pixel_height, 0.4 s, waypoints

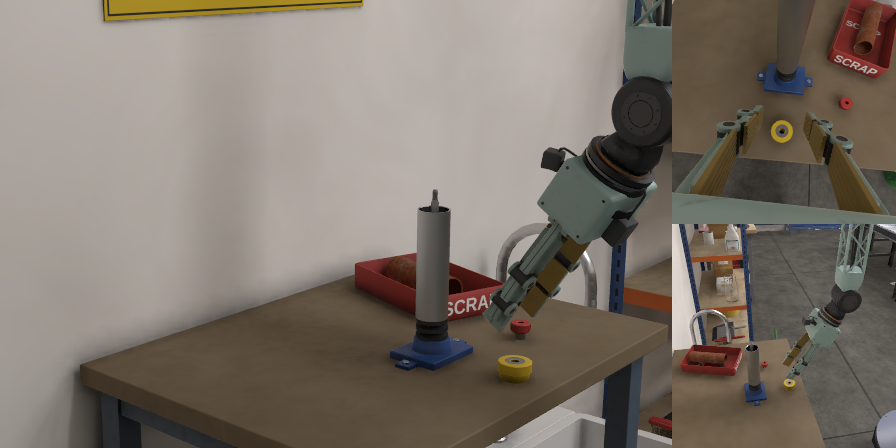R 247 468 1451, -40 84 37, 68 0 73, 69. Camera 577, 0 24 97, 100 0 0

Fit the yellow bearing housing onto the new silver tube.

R526328076498501499500
